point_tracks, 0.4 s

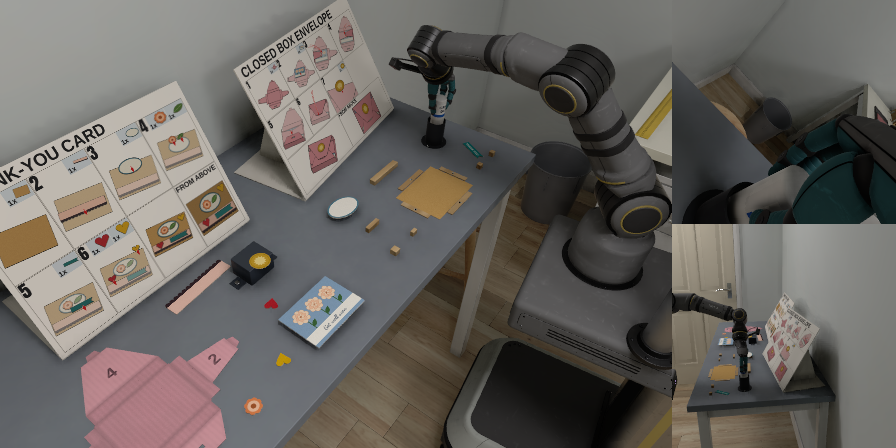R 234 -270 1256, 0 73 69, 62 -54 57, 25, tips 13 20 104, 18 57 105, 3 57 106. Base. Camera 765, 0 -73 -69
0: (444.3, 56.2, 1.174)
1: (432.2, 109.4, 1.244)
2: (442.3, 101.2, 1.269)
3: (0.013, 0.020, 0.104)
4: (0.018, 0.057, 0.105)
5: (0.003, 0.057, 0.106)
base: (0.000, 0.000, 0.000)

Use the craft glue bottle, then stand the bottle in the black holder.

0: (448.4, 32.2, 1.133)
1: (437.0, 87.1, 1.207)
2: (444.0, 81.7, 1.224)
3: (0.013, 0.025, 0.103)
4: (0.018, 0.054, 0.104)
5: (0.003, 0.055, 0.105)
